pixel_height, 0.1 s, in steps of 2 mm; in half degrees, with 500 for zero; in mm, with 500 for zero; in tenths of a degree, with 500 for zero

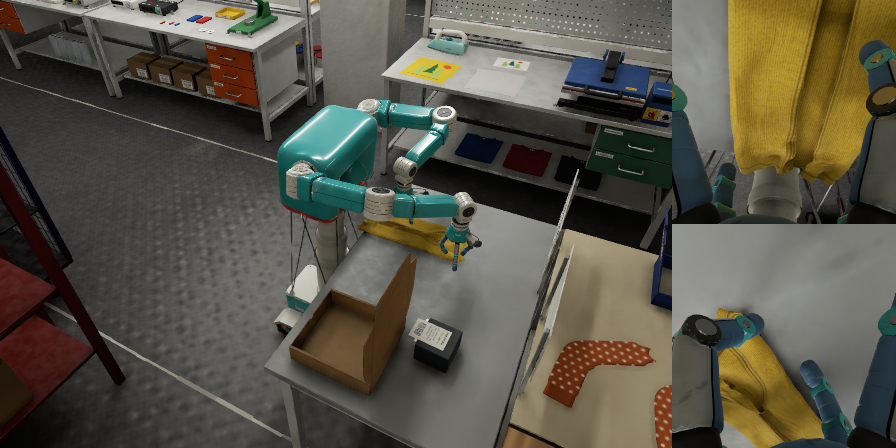R 390 1227 1230, -1 100 0, -98 -1 18, 43, tips 0 -29 123, 95 0 109, 0 28 123, -96 0 108. L 231 1257 1499, 0 100 1, 44 1 -90, 126, tips 0 72 123, 96 0 109, 0 -73 123, -96 0 109. Base. Camera 2131, -2 66 75, 100 3 0

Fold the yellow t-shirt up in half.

R453251451500504500493t500501500i501500500m500498500r500500501 L403209437500498500482t500487500i500500500m500511500r500500500 B500500500
